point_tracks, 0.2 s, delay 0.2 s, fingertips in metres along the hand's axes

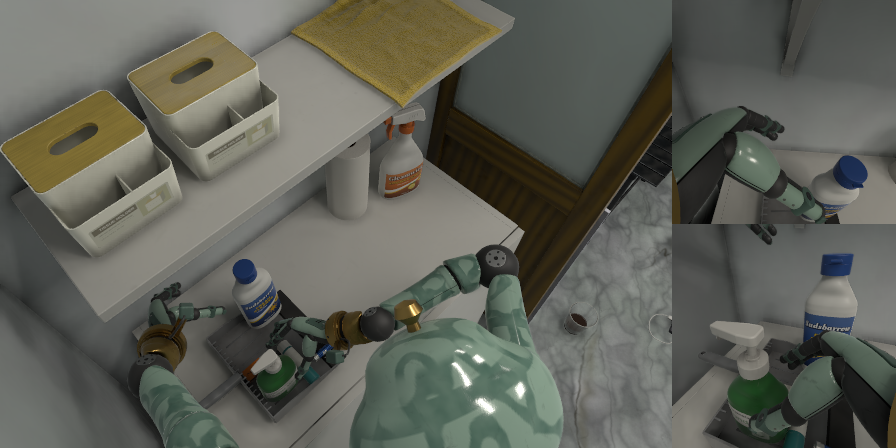R -91 242 933, -50 79 36, -66 -61 43, 67, tips 13 0 105, 17 79 107, 4 79 105. L -226 123 840, 50 -17 85, 85 29 -44, 81, tips 13 10 103, 18 -89 104, 3 -90 105. Camera 1014, -2 -56 -83
0: (316.7, 308.4, 0.890)
1: (299.6, 374.6, 0.914)
2: (269.9, 339.6, 0.952)
3 thumb: (0.013, 0.000, 0.105)
4 index: (0.017, 0.079, 0.107)
5 middle: (0.004, 0.079, 0.105)
10: (134.8, 323.7, 0.738)
11: (219.1, 310.1, 0.818)
12: (173.8, 288.1, 0.862)
13 thumb: (0.013, 0.010, 0.103)
14 index: (0.018, -0.089, 0.104)
15 middle: (0.003, -0.090, 0.105)

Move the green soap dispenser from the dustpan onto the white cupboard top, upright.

0: (307.8, 321.9, 0.902)
1: (290.0, 385.6, 0.927)
2: (262.9, 353.0, 0.962)
3 thumb: (0.013, 0.005, 0.105)
4 index: (0.018, 0.083, 0.106)
5 middle: (0.004, 0.073, 0.105)
10: (134.6, 323.9, 0.738)
11: (218.9, 310.3, 0.817)
12: (173.7, 288.3, 0.862)
